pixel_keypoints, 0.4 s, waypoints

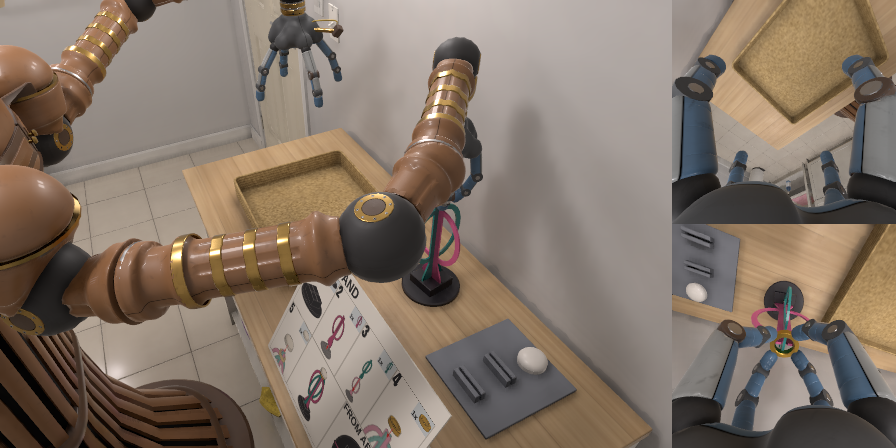R 218 -60 1016, 4 77 64, 2 -64 77, 36, tips 0 -27 178, 29 0 178, 0 29 178, -29 0 178. L -93 -362 1266, 4 77 63, 46 55 -70, 195, tips 0 110 179, 110 0 179, 0 -110 179, -110 0 179. Base. Camera 1672, -4 -77 -63

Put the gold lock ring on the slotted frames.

R609388507604471512601453501t500511495i485502493m502485493r516498492 L459222500 B500500500
